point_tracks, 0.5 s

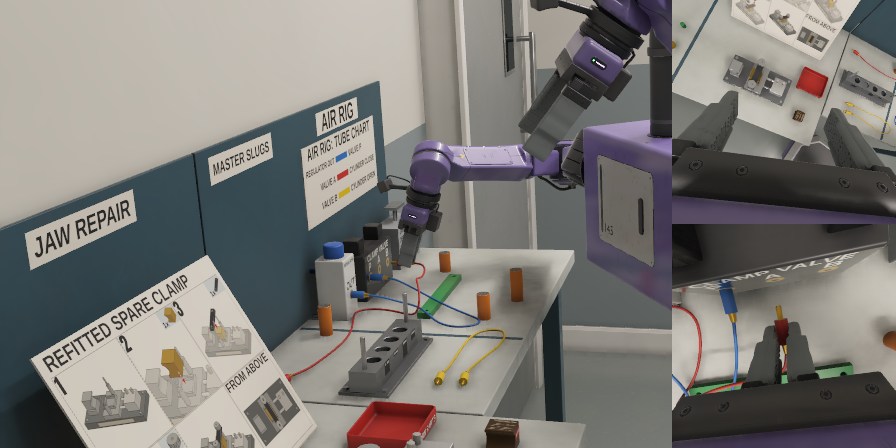R 146 72 2154, -21 92 33, 35 -25 90, 12. L 227 -102 1191, -53 78 34, 12 -32 94, 94. Base. Camera 653, -8 -97 -23
0: (419.7, 203.8, 2.114)
1: (403.7, 260.1, 2.139)
2: (408.3, 255.7, 2.168)
10: (599.8, 45.1, 1.150)
11: (532.6, 121.9, 1.244)
12: (538.1, 146.5, 1.137)
base: (0.000, 0.000, 0.000)

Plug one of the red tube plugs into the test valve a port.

0: (407.6, 210.8, 2.128)
1: (392.5, 265.6, 2.159)
2: (395.4, 262.8, 2.178)
10: (599.8, 45.2, 1.150)
11: (532.5, 122.0, 1.244)
12: (538.1, 146.6, 1.137)
